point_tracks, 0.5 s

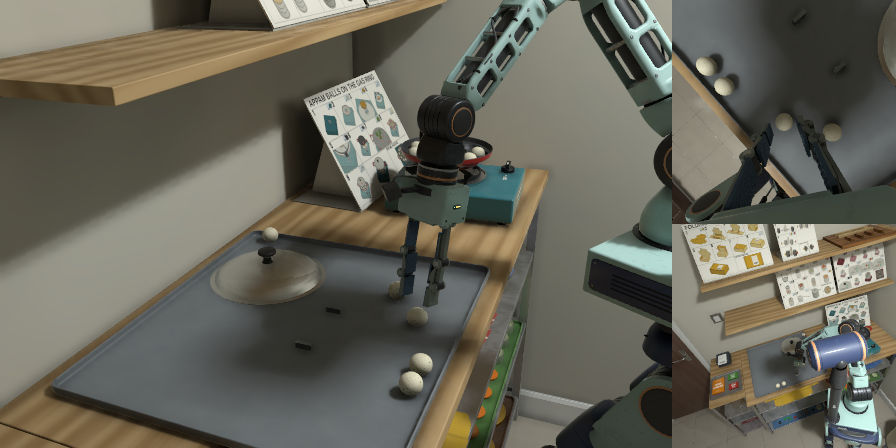R 138 105 1081, -11 95 28, -66 -28 69, 42. Base. Camera 595, -2 -92 -39
0: (429.3, 217.3, 1.047)
1: (432.7, 293.2, 1.059)
2: (404.6, 280.2, 1.102)
base: (0.000, 0.000, 0.000)

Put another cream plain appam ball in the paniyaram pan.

0: (429.0, 220.5, 1.047)
1: (432.3, 296.5, 1.059)
2: (404.2, 283.3, 1.102)
